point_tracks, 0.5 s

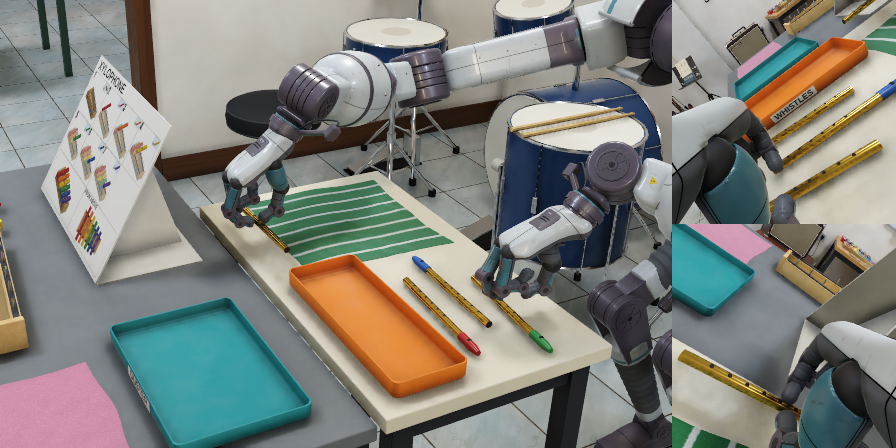R -145 0 1681, -1 89 46, -90 19 -40, 2, tips 24 41 133, 27 71 135, 9 56 79. L 279 119 1488, -14 90 41, 92 -4 40, 15, tips 24 -33 133, 26 -83 135, 8 -54 93. Base. Camera 815, 2 -89 -46
0: (251.9, 161.4, 1.627)
1: (259.3, 222.1, 1.686)
2: (248.0, 224.4, 1.677)
3: (0.024, 0.041, 0.133)
4: (0.027, 0.071, 0.135)
5: (0.009, 0.056, 0.079)
10: (528.6, 230.3, 1.439)
11: (521.4, 297.9, 1.495)
12: (502.4, 299.6, 1.481)
13: (0.024, -0.033, 0.133)
14: (0.026, -0.083, 0.135)
15: (0.008, -0.054, 0.093)
base: (0.000, 0.000, 0.000)

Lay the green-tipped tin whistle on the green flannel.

0: (251.9, 161.4, 1.627)
1: (258.9, 222.2, 1.685)
2: (248.4, 224.3, 1.677)
3: (0.025, 0.047, 0.131)
4: (0.028, 0.065, 0.132)
10: (528.1, 242.5, 1.449)
11: (519.2, 309.6, 1.504)
12: (500.5, 310.8, 1.489)
